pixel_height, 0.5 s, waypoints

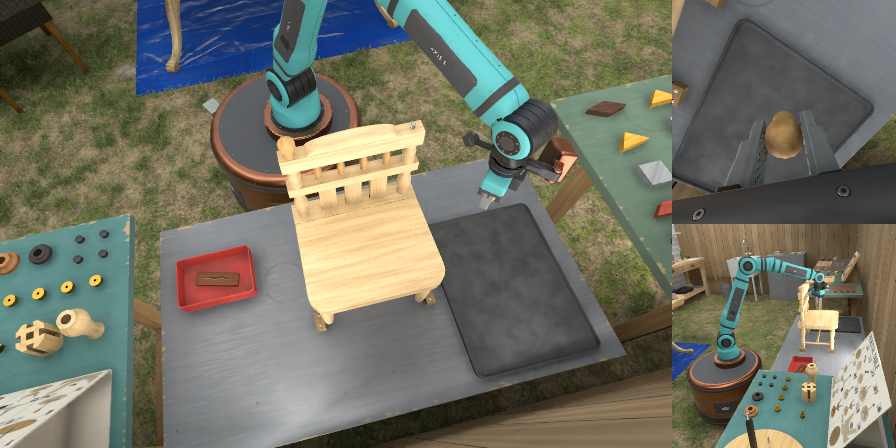R 297 775 464, 0 100 0, 52 0 85, 30. Base. Camera 970, -5 88 46, 100 6 0

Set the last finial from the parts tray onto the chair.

R502167305500428500498 B500500500
